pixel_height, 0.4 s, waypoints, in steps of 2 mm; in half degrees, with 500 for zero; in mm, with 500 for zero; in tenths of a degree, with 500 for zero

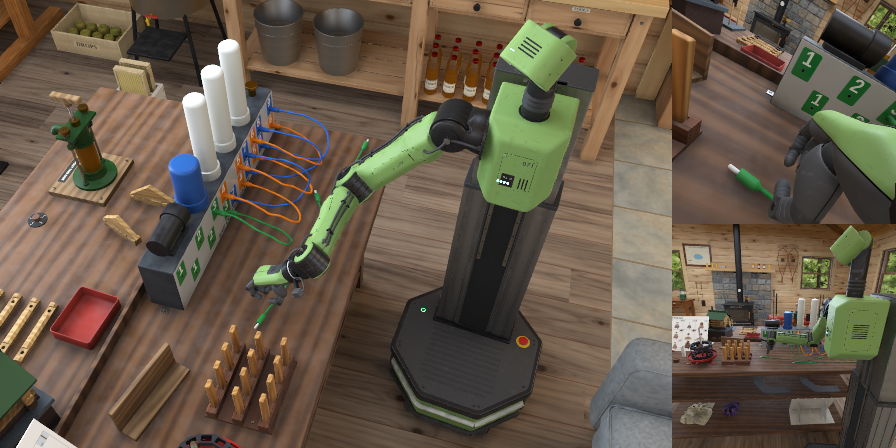R -185 1496 997, -13 99 -9, -94 -10 33, 9, tips 17 30 106, 18 64 108, 6 43 74, -10 40 67. Base. Camera 2345, 0 76 65, 100 0 0

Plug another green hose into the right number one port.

R264316397496506490501t500500500i499500501m500500500r500500500 B500500500
